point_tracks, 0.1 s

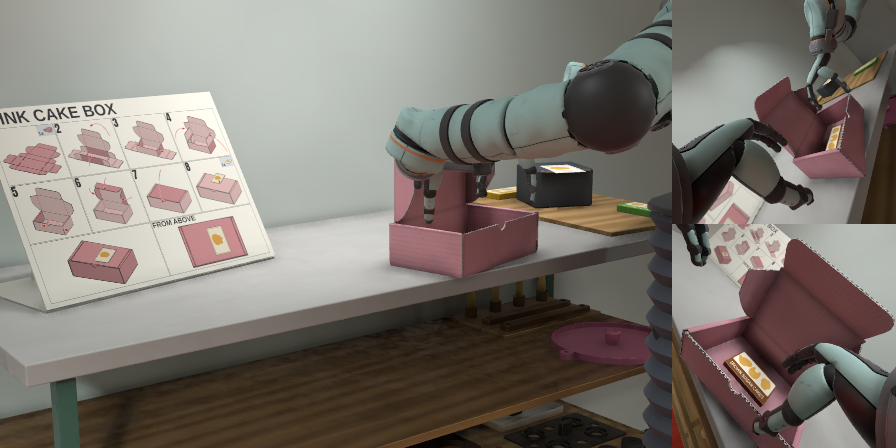R 269 -47 1642, -12 99 9, -84 -15 52, 70, tips 12 -2 105, 18 80 106, 3 81 105. L 128 -36 1469, 7 75 66, 3 66 -75, 61, tips 13 -2 104, 18 -76 105, 4 -77 105. Base. Camera 385, -2 -98 -20
0: (515.2, 117.6, 1.631)
1: (531.4, 197.2, 1.619)
2: (478.7, 189.3, 1.666)
3: (0.012, -0.002, 0.105)
4: (0.018, 0.080, 0.106)
5: (0.003, 0.081, 0.105)
10: (424.5, 128.6, 1.390)
11: (428.1, 216.0, 1.439)
12: (422.9, 179.3, 1.500)
13: (0.013, -0.002, 0.104)
14: (0.018, -0.076, 0.105)
15: (0.004, -0.077, 0.105)
base: (0.000, 0.000, 0.000)

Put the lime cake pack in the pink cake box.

0: (530.6, 113.6, 1.662)
1: (550.1, 190.9, 1.650)
2: (497.9, 185.5, 1.698)
3: (0.013, -0.002, 0.105)
10: (424.5, 128.6, 1.390)
11: (428.1, 216.2, 1.438)
12: (422.8, 179.3, 1.500)
